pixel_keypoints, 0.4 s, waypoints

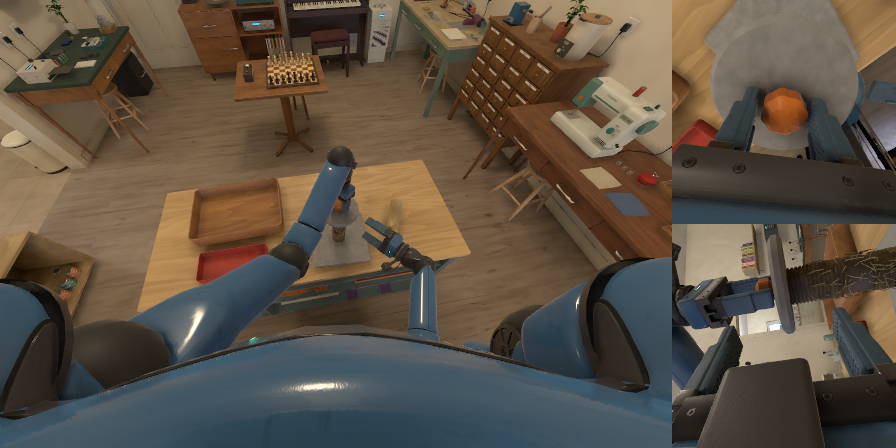R 116 19 810, -77 -55 33, 0 51 86, 94. L 12 -69 829, 0 51 86, 74 58 -34, 50. Base. Camera 961, 0 -51 -86

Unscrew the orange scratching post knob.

R559535500 L503438499503482492501460506
